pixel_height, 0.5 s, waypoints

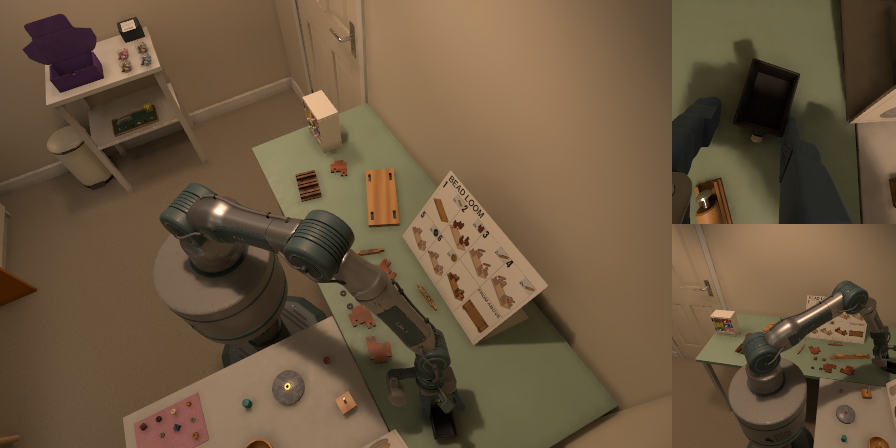R 133 1135 169, 2 94 -35, -99 -1 -11, 73. Base. Camera 1164, -8 82 56, 100 10 0

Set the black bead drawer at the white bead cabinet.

R428408026500500500460 B500500500
